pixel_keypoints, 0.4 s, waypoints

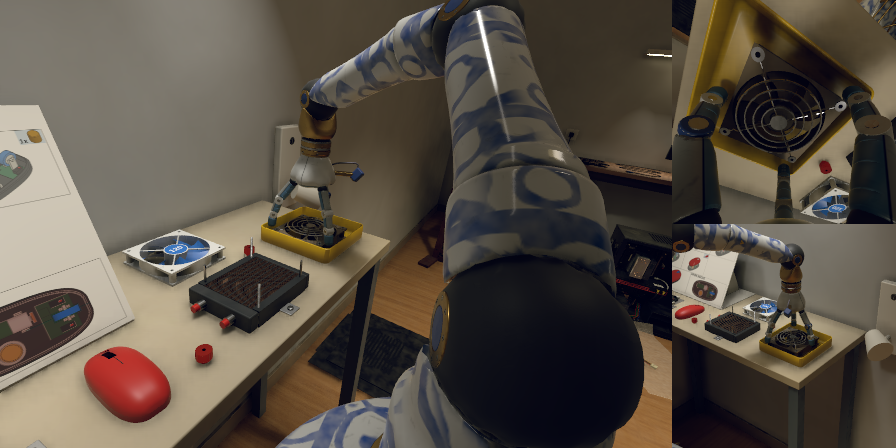R -57 -2 758, -11 91 39, -45 30 -84, 140, tips 0 -77 149, 68 39 148, -68 39 148. Base. Camera 342, 11 -92 -38

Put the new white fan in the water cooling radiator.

R464373443480448454435477436t500496498i502501499m497501499 B500500500
